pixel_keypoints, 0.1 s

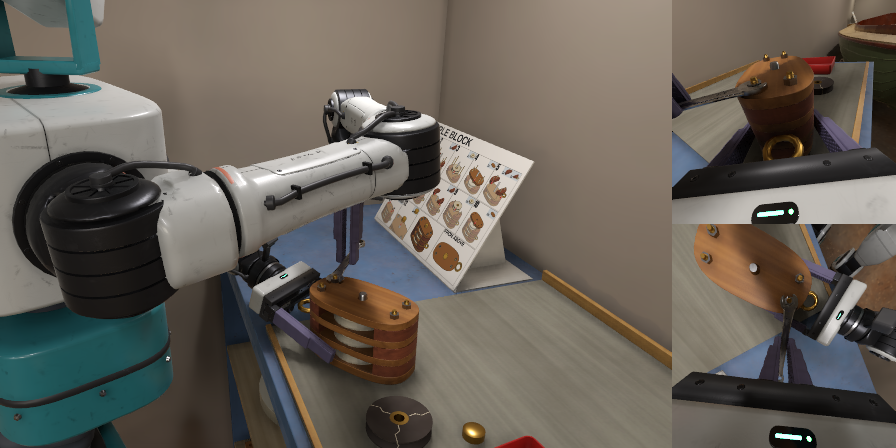R 20 55 977, -1 93 38, -95 -13 30, 13. L 18 188 912, 76 51 -40, -60 30 -74, 98. Base. Camera 552, 1 -93 -38

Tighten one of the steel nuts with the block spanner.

R522452492525550492515546493 L457607500490691504528646497 B500500500
